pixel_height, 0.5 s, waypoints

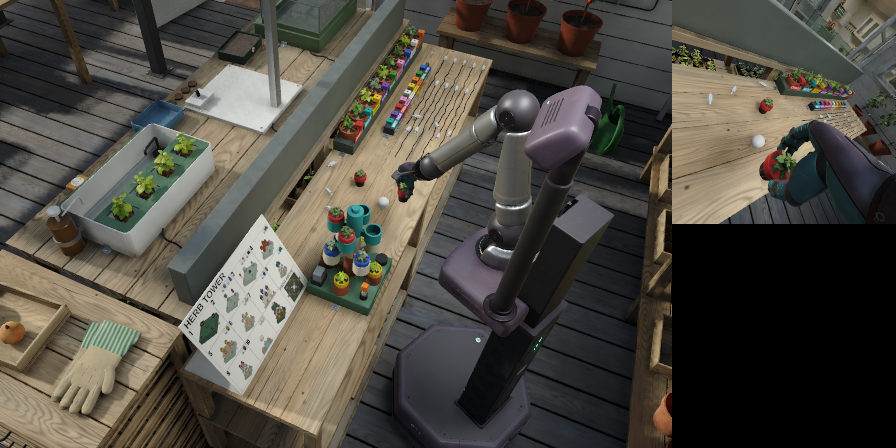R 262 1285 1277, 0 100 1, -31 -1 95, 40, tips 15 18 124, 24 73 126, 6 73 125, -10 41 57, -22 41 52. Base. Camera 1461, 2 75 66, 100 -3 0

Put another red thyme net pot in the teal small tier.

R395191262498517500485t501512498i500494499m500493498r500501499l500501499 B500500500
